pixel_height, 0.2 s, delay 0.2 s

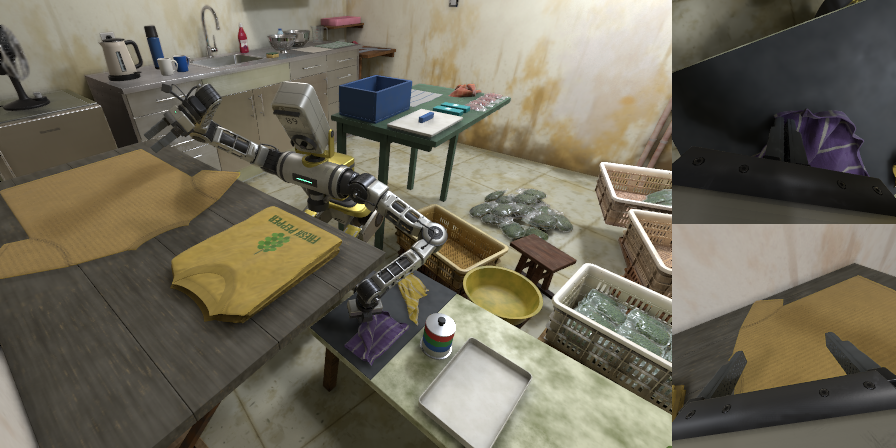R -544 363 978, -75 46 -48, -54 -1 84, 110. L 74 984 836, -7 96 28, 98 1 19, 3. Base. Camera 1003, -1 56 83, 100 2 0

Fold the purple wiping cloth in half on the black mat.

R152140640 L362317021500502499503 B500500500
